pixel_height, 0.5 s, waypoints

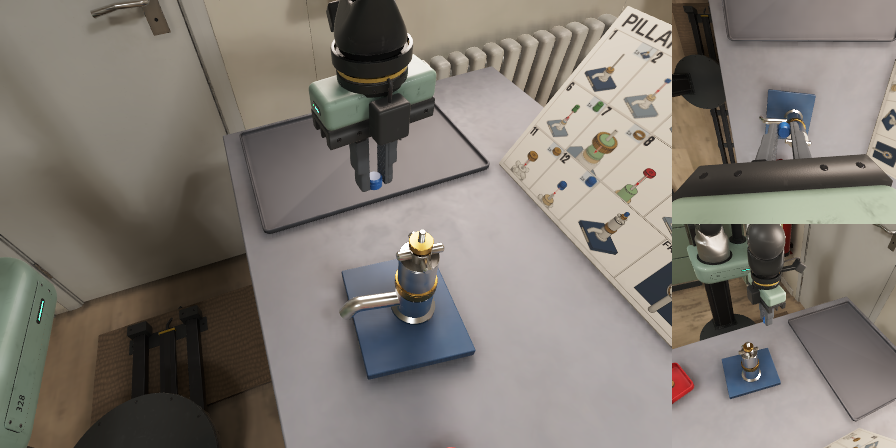R 17 300 324, 0 100 0, 92 0 39, 18. Base. Camera 530, -7 76 64, 100 9 0

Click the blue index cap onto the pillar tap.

R423213217500500500483 B500500500
